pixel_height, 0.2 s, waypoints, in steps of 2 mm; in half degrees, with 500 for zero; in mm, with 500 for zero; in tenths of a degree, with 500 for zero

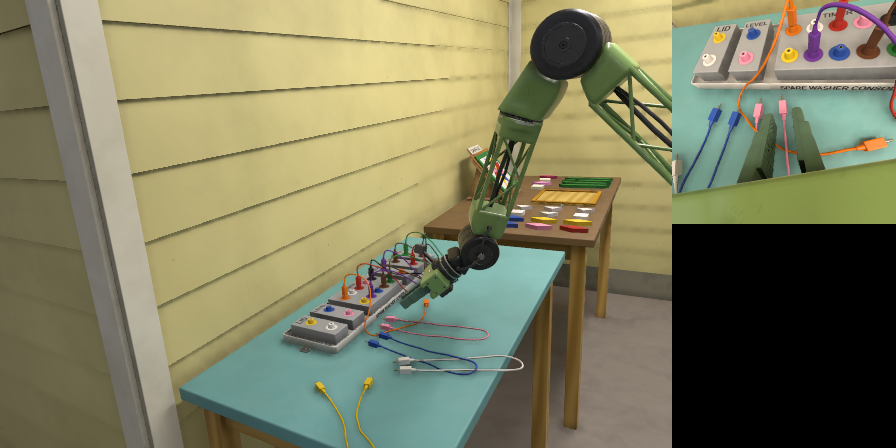R 125 530 1154, -74 64 21, 27 0 96, 22. Base. Camera 1400, -2 26 97, 100 8 0

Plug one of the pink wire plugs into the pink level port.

R394308428501504501500 B500500500
